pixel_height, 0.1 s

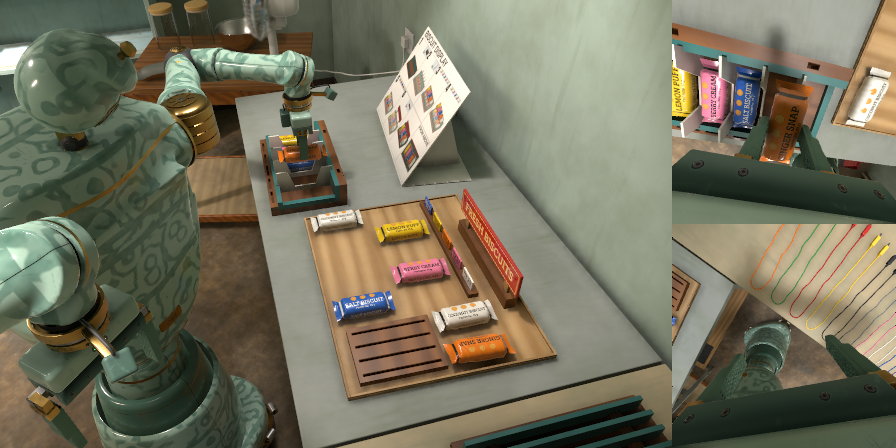R -271 524 314, 0 100 0, -46 0 -89, 110. L -108 711 1092, 1 100 -2, 19 -2 -98, 41. Base. Camera 838, -2 66 75, 100 3 0

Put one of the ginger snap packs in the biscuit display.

R116390314 L300149120501500500498 B500500500
